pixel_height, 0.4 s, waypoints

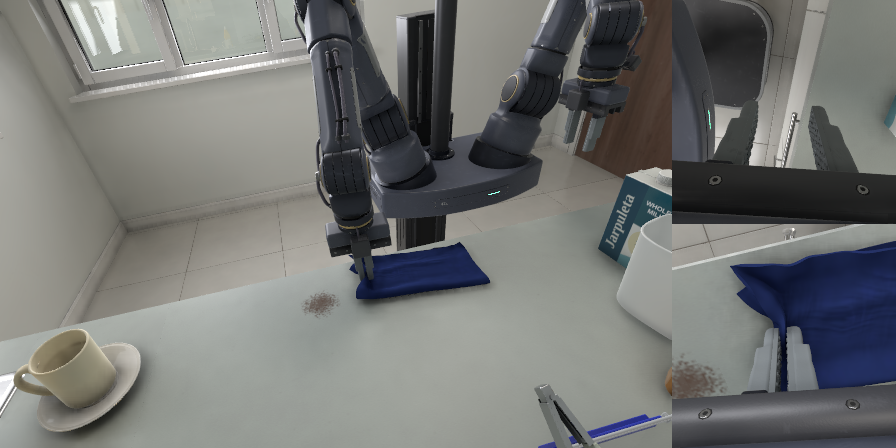R 1 475 516, 7 100 0, 99 -7 8, 5. L 488 346 729, 0 100 0, 28 0 -96, 40. Camera 497, -7 56 82, 99 12 0

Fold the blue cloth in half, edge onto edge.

R367266038500500502501 L578140152
